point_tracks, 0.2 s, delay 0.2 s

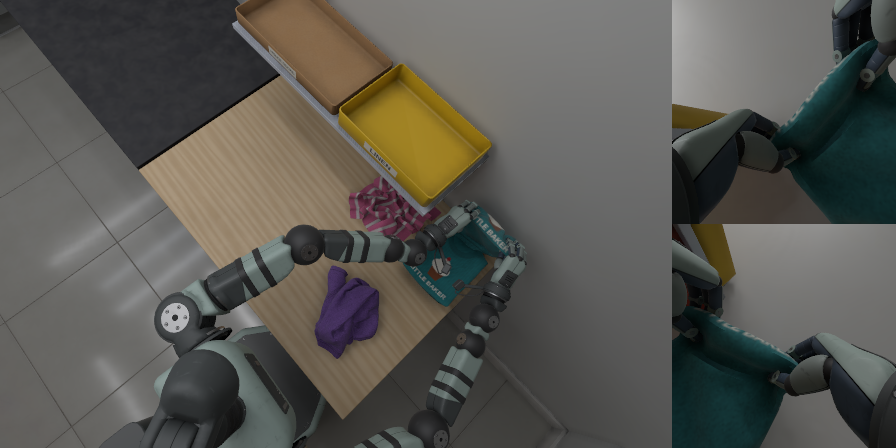R 443 53 991, 29 -67 68, 41 -56 -72, 2, tips 14 33 104, 19 47 106, 2 46 105, -10 39 101. L 365 -30 1020, 70 -32 64, -38 58 72, 3, tips 14 -32 104, 18 -48 106, 3 -47 105, -10 -41 101. Base. Camera 1963, 6 -32 -95
0: (507.4, 279.4, 0.909)
1: (503.6, 245.8, 0.999)
2: (509.7, 241.4, 0.983)
3: (0.014, 0.033, 0.104)
4: (0.019, 0.047, 0.106)
5: (0.002, 0.046, 0.105)
6: (-0.010, 0.039, 0.101)
10: (449.3, 226.6, 0.943)
11: (469.6, 214.3, 1.028)
12: (475.1, 209.2, 1.012)
13: (0.014, -0.032, 0.104)
14: (0.018, -0.048, 0.106)
15: (0.003, -0.047, 0.105)
16: (-0.010, -0.041, 0.101)
base: (0.000, 0.000, 0.000)

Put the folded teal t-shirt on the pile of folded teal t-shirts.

0: (493.5, 290.7, 0.900)
1: (489.7, 258.7, 0.996)
2: (495.4, 254.5, 0.983)
3: (0.017, 0.062, 0.089)
4: (0.016, 0.027, 0.096)
5: (0.004, 0.036, 0.100)
6: (-0.010, 0.038, 0.100)
10: (436.2, 236.4, 0.935)
11: (457.0, 227.1, 1.023)
12: (461.9, 222.5, 1.010)
13: (0.017, -0.060, 0.089)
14: (0.017, -0.027, 0.097)
15: (0.004, -0.037, 0.100)
16: (-0.010, -0.038, 0.101)
